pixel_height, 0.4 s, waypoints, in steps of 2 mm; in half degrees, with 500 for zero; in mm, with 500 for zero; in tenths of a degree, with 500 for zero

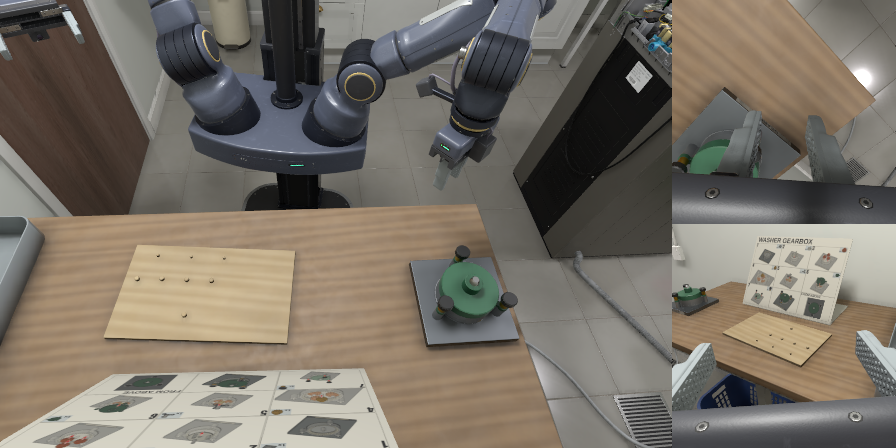R -521 411 670, 58 12 -81, -81 -4 -59, 110. L 224 504 458, 0 100 0, 72 0 69, 34. Base. Camera 1543, 4 82 57, 100 -5 0

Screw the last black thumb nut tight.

R042042566 L443168522501500500500
